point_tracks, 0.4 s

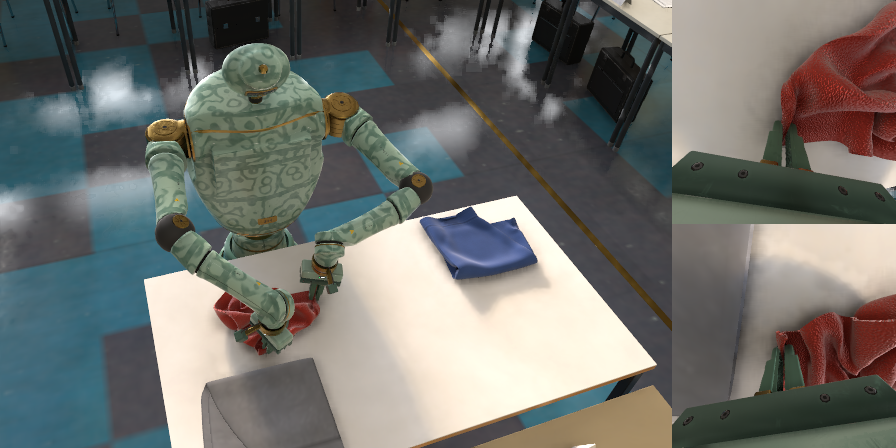R -176 320 1572, -16 61 78, -68 -64 36, 5. L -61 200 1700, -21 70 68, -98 -12 -18, 7. Base. Camera 2150, 4 -71 -70
0: (270.9, 323.9, 1.478)
1: (270.6, 349.3, 1.567)
2: (264.4, 342.6, 1.576)
10: (321.9, 266.2, 1.619)
11: (308.7, 293.6, 1.698)
12: (318.0, 294.6, 1.703)
base: (0.000, 0.000, 0.000)

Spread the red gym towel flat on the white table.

0: (270.3, 321.6, 1.474)
1: (269.5, 346.8, 1.563)
2: (264.6, 341.4, 1.571)
10: (321.6, 264.6, 1.614)
11: (308.8, 292.0, 1.694)
12: (317.9, 293.0, 1.698)
